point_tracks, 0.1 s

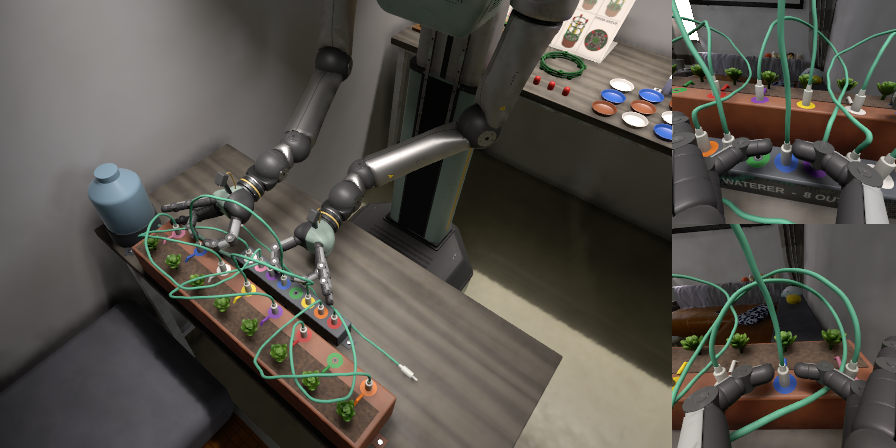R -287 37 936, -61 71 -35, -78 -48 39, 19, tips 0 -19 129, 23 103 129, 0 18 130, -23 100 132. L -106 110 933, -55 72 -42, -83 -42 37, 19, tips 0 17 128, 23 -102 130, 0 -19 129, -23 -103 129. Base. Camera 855, 0 -64 -76
0: (236.5, 200.8, 0.978)
1: (202.9, 245.5, 0.929)
2: (190.4, 236.1, 0.944)
3: (0.000, -0.019, 0.129)
4: (0.023, 0.103, 0.129)
5: (0.000, 0.018, 0.130)
6: (-0.023, 0.100, 0.132)
10: (316.4, 233.5, 0.984)
11: (276.3, 271.7, 0.941)
12: (291.1, 280.4, 0.926)
13: (0.000, 0.017, 0.128)
14: (0.023, -0.102, 0.130)
15: (0.000, -0.019, 0.129)
16: (-0.023, -0.103, 0.129)
base: (0.000, 0.000, 0.000)

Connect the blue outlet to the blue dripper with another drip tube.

0: (238.4, 197.2, 0.979)
1: (204.7, 241.6, 0.929)
2: (192.7, 232.5, 0.944)
3: (0.000, -0.018, 0.129)
5: (0.000, 0.017, 0.131)
6: (-0.023, 0.103, 0.128)
10: (317.2, 230.4, 0.986)
11: (276.6, 268.1, 0.943)
12: (293.0, 277.5, 0.927)
13: (0.000, 0.024, 0.129)
14: (0.023, -0.103, 0.128)
15: (0.000, -0.017, 0.130)
